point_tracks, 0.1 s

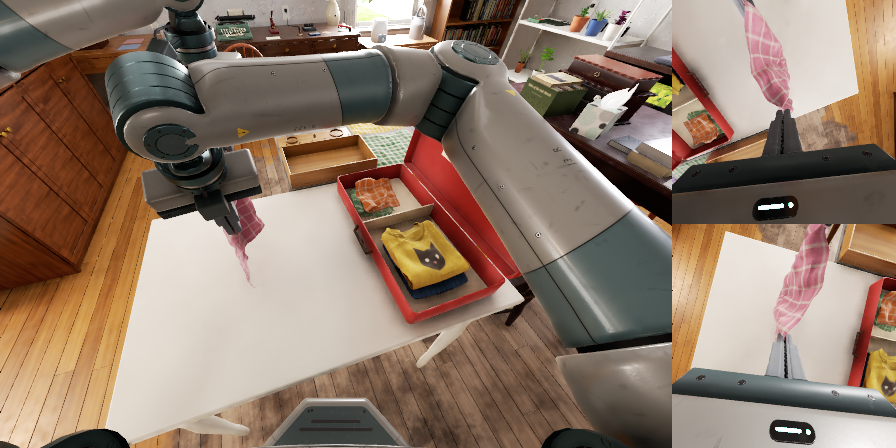R -188 2 459, -14 40 91, 91 -30 27, 2. L -233 -169 536, -5 62 78, -100 1 -8, 1. Base. Head 0 48. Camera 586, 0 -67 -75
0: (210.8, 190.5, 0.350)
1: (225.3, 226.2, 0.456)
2: (237.5, 222.6, 0.461)
10: (206.0, 84.1, 0.442)
11: (220.3, 143.5, 0.535)
12: (230.6, 143.6, 0.537)
base: (0.000, 0.000, 0.000)
head: (-0.001, 0.838)

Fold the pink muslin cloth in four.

0: (216.4, 187.6, 0.351)
1: (230.2, 224.6, 0.457)
2: (241.5, 221.5, 0.462)
10: (212.4, 85.0, 0.450)
11: (224.6, 144.3, 0.540)
12: (234.4, 144.1, 0.543)
